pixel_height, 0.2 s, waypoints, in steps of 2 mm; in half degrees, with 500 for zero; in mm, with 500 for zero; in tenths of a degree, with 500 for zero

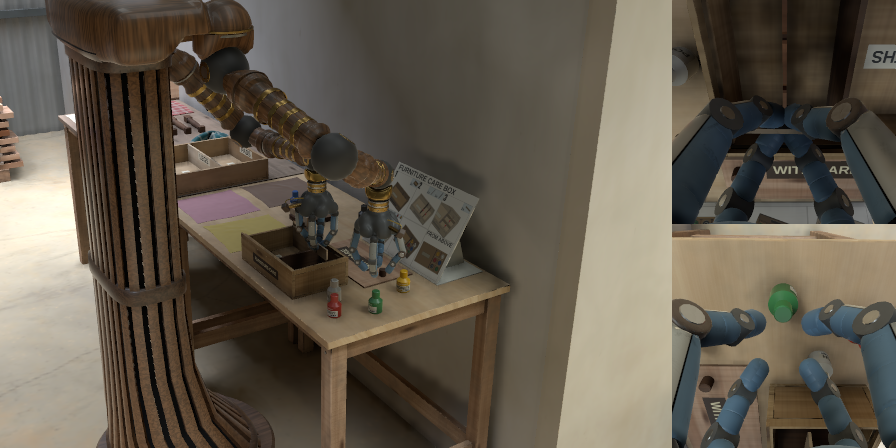R 127 1047 2181, 0 100 0, -98 0 21, 50, tips 0 -35 179, 35 0 179, 0 35 179, -35 0 179. L -50 1066 2380, 0 100 0, -97 0 22, 4, tips 0 12 178, 11 1 177, -1 -12 177, -13 -1 177. Base. Camera 2045, 0 39 92, 100 -1 0

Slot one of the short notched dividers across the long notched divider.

R375265499500500500501t500500500i500500500m500500500r500500500 L316245486500499500496t497486491i486490491m510518488r520512487 B500500500
